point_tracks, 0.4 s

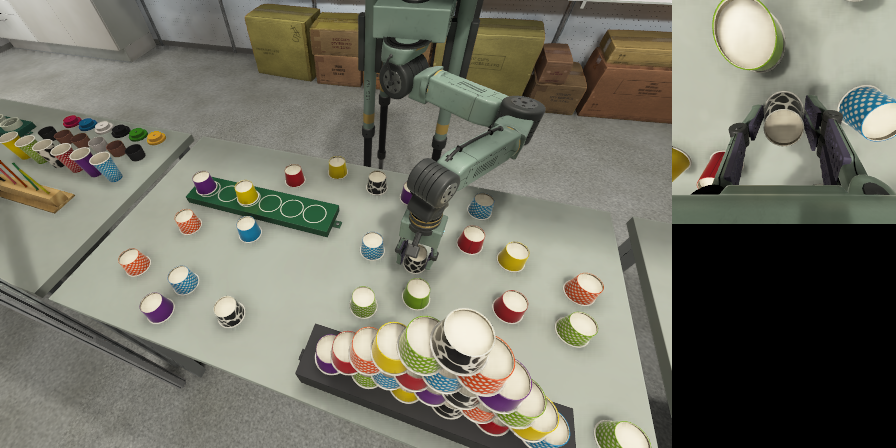R 189 81 762, 7 62 78, -89 -31 33, 52. Base. Camera 1517, -7 -62 -78
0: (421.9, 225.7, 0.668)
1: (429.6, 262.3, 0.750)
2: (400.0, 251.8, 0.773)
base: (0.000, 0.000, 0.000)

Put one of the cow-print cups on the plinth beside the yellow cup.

0: (421.4, 221.2, 0.660)
1: (429.0, 258.2, 0.742)
2: (399.5, 248.7, 0.764)
